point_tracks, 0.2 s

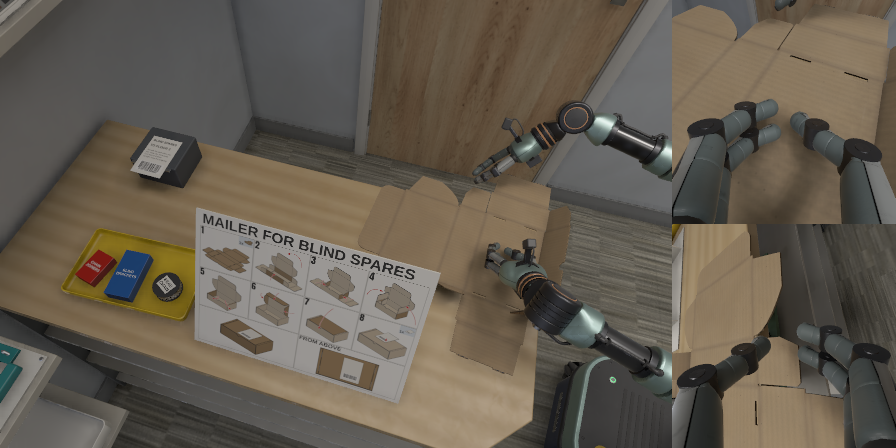R 353 -116 1104, -73 51 45, 32 -33 89, 23, tips 0 -21 145, 12 20 146, -12 20 147. L 372 63 1010, -2 -36 93, 100 3 4, 9, tips 0 14 145, 12 -13 146, -12 -10 143. Base. Camera 905, 1 -53 -84
0: (525.3, 146.5, 1.049)
1: (479.6, 177.7, 1.084)
2: (480.3, 173.4, 1.123)
3: (0.000, -0.021, 0.145)
4: (0.012, 0.020, 0.146)
5: (-0.012, 0.020, 0.147)
10: (524.0, 276.5, 0.898)
11: (508.2, 251.4, 1.011)
12: (495.5, 251.0, 1.010)
13: (0.000, 0.014, 0.145)
14: (0.012, -0.013, 0.146)
15: (-0.012, -0.010, 0.143)
base: (0.000, 0.000, 0.000)

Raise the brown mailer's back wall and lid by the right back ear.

0: (519.3, 151.8, 1.068)
1: (475.0, 182.8, 1.103)
2: (475.8, 178.5, 1.141)
5: (-0.012, 0.019, 0.146)
10: (520.7, 281.9, 0.917)
11: (507.7, 258.0, 1.030)
12: (493.1, 257.8, 1.030)
13: (0.000, 0.015, 0.146)
15: (-0.012, -0.019, 0.150)
